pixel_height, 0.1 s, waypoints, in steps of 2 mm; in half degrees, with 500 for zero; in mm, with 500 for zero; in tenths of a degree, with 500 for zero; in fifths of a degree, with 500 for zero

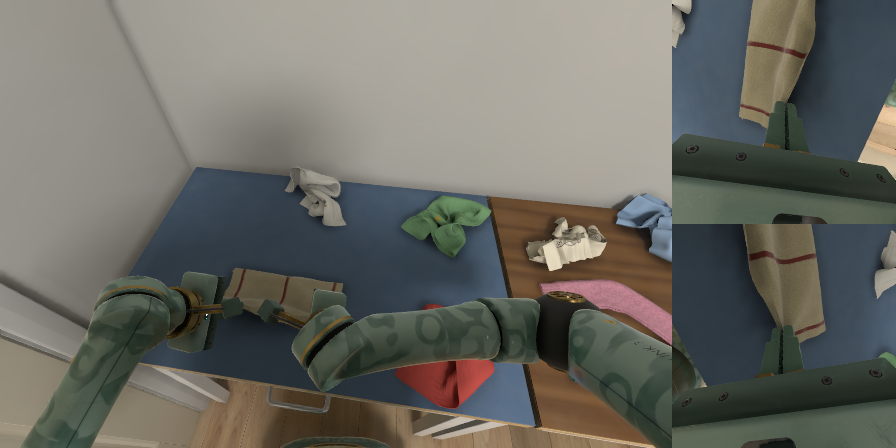R -30 544 207, -13 86 49, 15 -47 87, 2. L -186 538 225, 27 87 41, -14 46 -88, 2. Base. Head 0 52. Camera 1383, 0 79 62, 100 0 0

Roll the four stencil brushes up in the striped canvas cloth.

R318327406508500499502 L236318408508500498502 B500500500 E500504
